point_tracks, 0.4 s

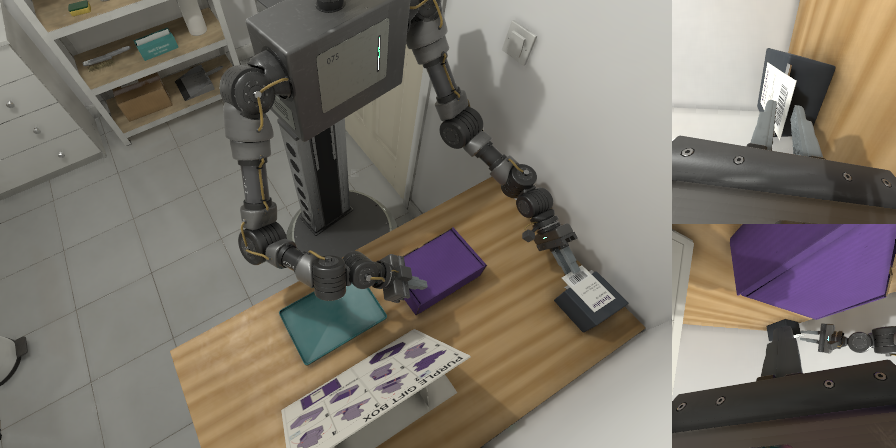R 227 161 1027, 83 25 50, -5 -86 51, 0. L 656 126 1079, 40 90 -17, -11 23 97, 19. Base. Camera 1851, -6 -51 -86
0: (386.2, 275.4, 0.967)
1: (421.1, 287.3, 1.022)
2: (419.8, 280.2, 1.032)
10: (548.6, 229.3, 1.100)
11: (565.2, 268.8, 1.098)
12: (575.0, 267.1, 1.060)
base: (0.000, 0.000, 0.000)

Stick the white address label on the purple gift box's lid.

0: (386.1, 275.3, 0.967)
1: (421.0, 287.1, 1.022)
2: (419.7, 280.1, 1.032)
10: (551.1, 229.5, 1.092)
11: (570.2, 269.0, 1.081)
12: (575.4, 268.1, 1.061)
